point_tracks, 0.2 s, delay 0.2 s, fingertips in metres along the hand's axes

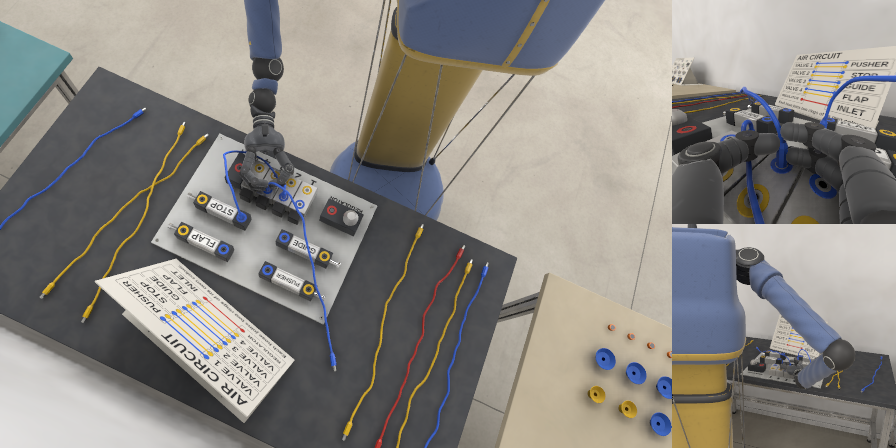R -189 -98 1257, 9 97 -23, -99 6 -13, 2, tips 0 -16 158, 15 5 159, -15 13 159. Base. Camera 1251, 10 -32 -94
0: (263.9, 146.6, 1.285)
1: (270.1, 187.2, 1.259)
2: (261.9, 187.5, 1.256)
3 thumb: (0.000, -0.016, 0.158)
4 index: (0.015, 0.005, 0.159)
5 middle: (-0.015, 0.013, 0.159)
base: (0.000, 0.000, 0.000)

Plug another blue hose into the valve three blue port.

0: (264.0, 148.2, 1.294)
1: (269.7, 188.6, 1.268)
2: (262.4, 188.9, 1.265)
3 thumb: (0.000, 0.001, 0.147)
4 index: (0.015, -0.007, 0.151)
5 middle: (-0.015, -0.001, 0.152)
